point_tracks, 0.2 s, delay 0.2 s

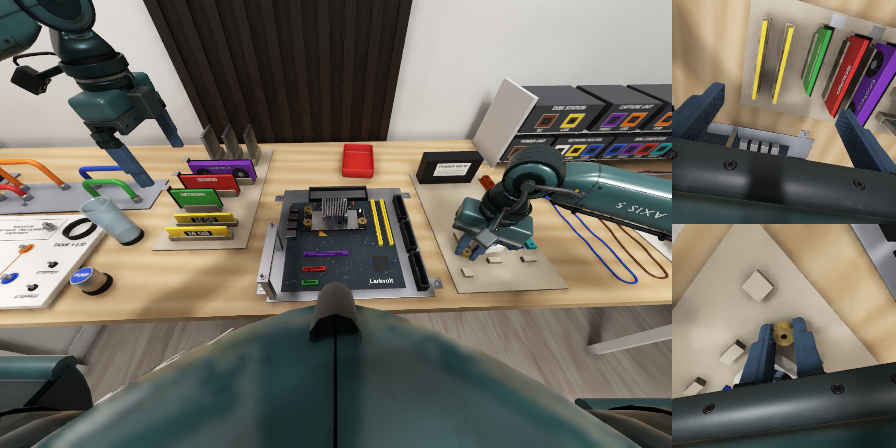R 281 59 481, 0 64 77, -88 -36 30, 18. L -318 -119 408, 0 64 76, -3 -76 64, 110. Base. Head 0 50. Camera 427, 0 -64 -77
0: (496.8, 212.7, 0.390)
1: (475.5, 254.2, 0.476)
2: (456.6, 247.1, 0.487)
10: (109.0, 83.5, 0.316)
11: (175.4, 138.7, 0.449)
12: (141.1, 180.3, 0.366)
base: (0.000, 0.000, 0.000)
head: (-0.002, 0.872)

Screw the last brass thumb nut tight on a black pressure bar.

0: (495.4, 194.9, 0.369)
1: (472.2, 240.6, 0.456)
2: (455.3, 235.4, 0.465)
10: (109.1, 83.7, 0.316)
11: (175.5, 138.9, 0.449)
12: (141.2, 180.5, 0.366)
